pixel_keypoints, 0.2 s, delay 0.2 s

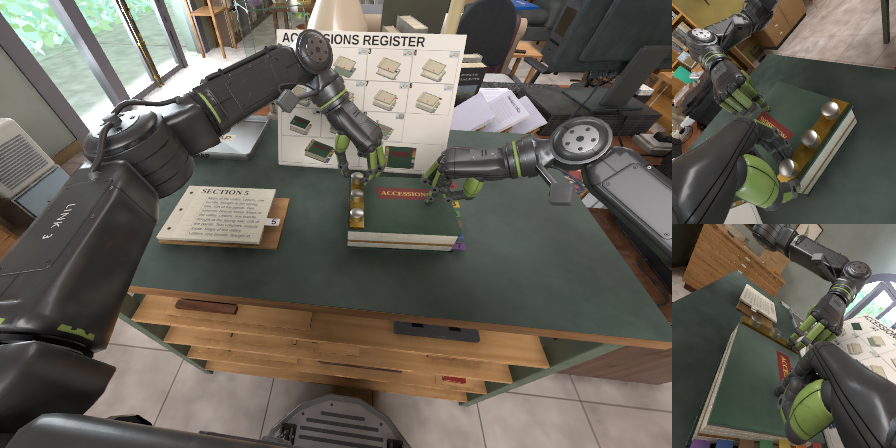R 186 -48 521, -33 53 78, -89 -46 -7, 0, tips 21 44 80, 17 48 125, 6 44 75, -10 40 66, -20 34 61. L 42 -102 551, 0 66 75, -90 -33 29, 27, tips 15 -26 124, 24 -68 125, 6 -68 125, -10 -40 66, -22 -39 60. Base. Head 7 49. Camera 430, 0 -66 -75

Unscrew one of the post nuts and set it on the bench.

R636404521597473516588466517t500500500i500500500m500499499r500500500l500500500 L524342504513418508527432498t500500500m500500500r500500499l500500499 B500500500
